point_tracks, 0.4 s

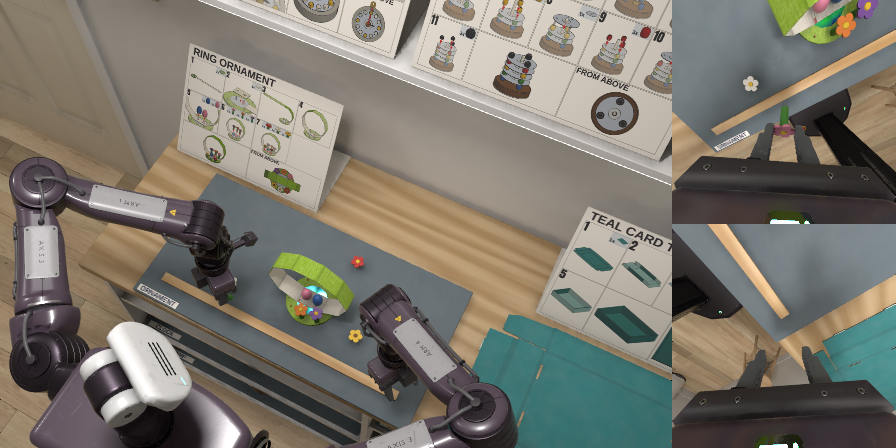R 134 334 1495, 15 66 74, 84 -47 25, 50. L -253 150 1583, -3 57 82, 48 73 -48, 29. Base. Camera 2398, -1 -48 -87
0: (395.4, 355.3, 1.406)
1: (386.3, 395.1, 1.486)
2: (414.5, 376.9, 1.504)
10: (212.5, 263.3, 1.485)
11: (222.9, 300.9, 1.571)
12: (213.8, 283.5, 1.595)
base: (0.000, 0.000, 0.000)

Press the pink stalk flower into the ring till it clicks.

0: (395.5, 355.6, 1.406)
1: (386.4, 395.3, 1.486)
2: (414.6, 377.1, 1.504)
10: (234.8, 277.1, 1.470)
11: (234.9, 301.3, 1.574)
12: (235.8, 292.5, 1.582)
